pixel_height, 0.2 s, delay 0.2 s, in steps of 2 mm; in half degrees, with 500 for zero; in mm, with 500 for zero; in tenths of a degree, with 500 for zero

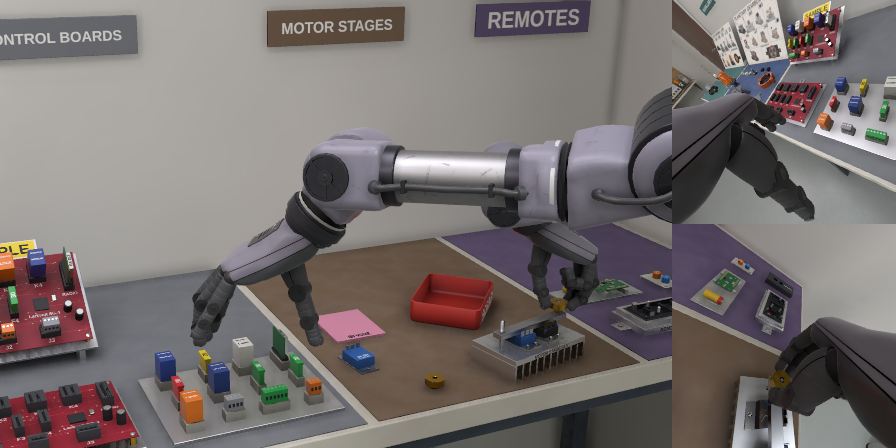R 332 544 1304, 0 100 0, 98 0 21, 21, tips 15 27 124, 22 63 125, 5 63 125, -11 40 66, -27 37 59. L -73 448 969, 0 100 0, 99 0 -17, 96, tips 15 12 123, 26 -105 124, 5 -106 125, -16 -106 122, -40 -102 103. Base. Camera 1483, 1 32 95, 100 -2 0

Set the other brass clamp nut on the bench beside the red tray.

R557299469500428500483t501514497i499491498m500495498r500500495l500500497 L260330518 B500500500
